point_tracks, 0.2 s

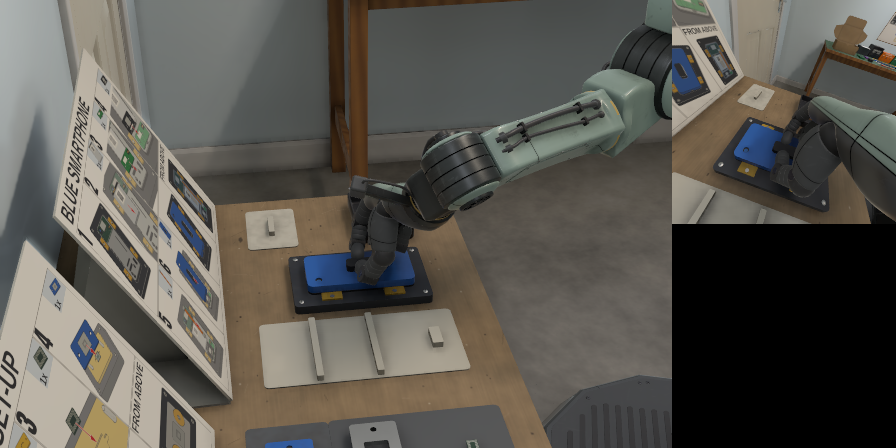R 32 58 1271, -33 81 48, -7 -53 84, 5, tips 24 38 127, 27 70 130, 8 54 76, -13 52 68. Base. Camera 756, -2 -84 -54
0: (393.0, 191.5, 1.212)
1: (360.8, 273.2, 1.260)
2: (359.0, 262.4, 1.281)
3: (0.024, 0.038, 0.127)
4: (0.027, 0.070, 0.130)
5: (0.008, 0.054, 0.076)
6: (-0.013, 0.052, 0.068)
base: (0.000, 0.000, 0.000)

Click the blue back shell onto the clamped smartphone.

0: (391.6, 190.4, 1.211)
1: (359.6, 271.1, 1.261)
2: (358.1, 262.3, 1.278)
3: (0.024, 0.051, 0.122)
4: (0.027, 0.056, 0.123)
5: (0.008, 0.053, 0.076)
